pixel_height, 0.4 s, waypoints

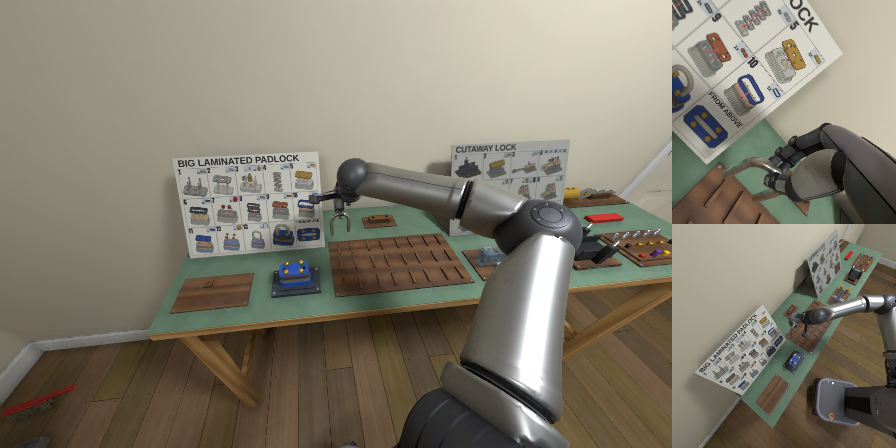R 11 390 511, -1 100 5, -11 -5 99, 5, tips 12 31 105, 20 48 106, 5 49 105, -8 35 48. Base. Head -32 40. Camera 543, 0 64 77, 100 0 0

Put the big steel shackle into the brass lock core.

R306229164503500500495t501513495i498492497m500494497r500501499 B500500500 E501500
